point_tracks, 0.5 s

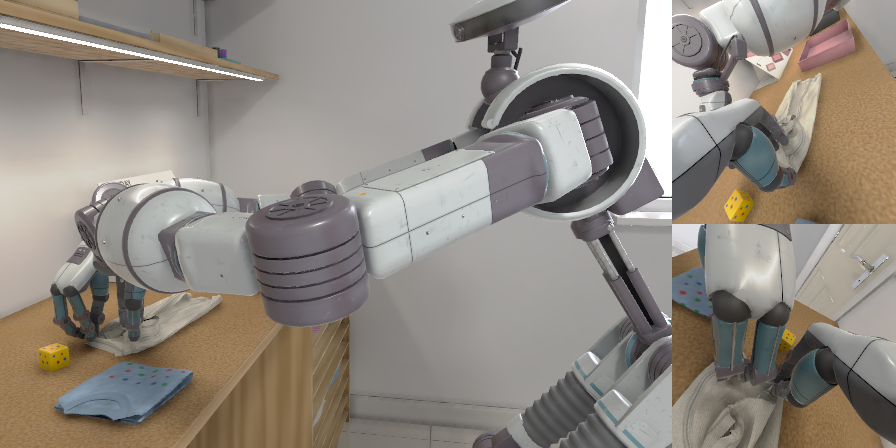R -476 204 1127, 2 98 21, -42 20 -88, 0, tips 22 43 153, 33 58 154, 6 57 153. L -373 182 1089, -2 96 26, 33 25 -91, 43, tips 21 -26 153, 30 -90 155, 6 -90 154. Base. Camera 428, 0 -98 -17
0: (78.1, 269.6, 1.101)
1: (89.5, 328.1, 1.136)
2: (81.2, 331.9, 1.118)
3: (0.022, 0.043, 0.153)
4: (0.033, 0.058, 0.154)
5: (0.006, 0.057, 0.153)
10: (128.4, 259.9, 1.058)
11: (133.1, 328.8, 1.060)
12: (132.4, 314.9, 1.118)
13: (0.021, -0.026, 0.153)
14: (0.030, -0.090, 0.155)
15: (0.006, -0.090, 0.154)
base: (0.000, 0.000, 0.000)

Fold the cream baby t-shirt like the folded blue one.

0: (78.1, 269.5, 1.101)
1: (89.5, 328.0, 1.136)
2: (81.2, 331.8, 1.118)
3: (0.024, 0.063, 0.146)
4: (0.029, 0.045, 0.148)
5: (0.007, 0.053, 0.151)
10: (129.1, 260.4, 1.057)
11: (133.8, 329.3, 1.060)
12: (132.2, 315.2, 1.117)
13: (0.021, -0.025, 0.153)
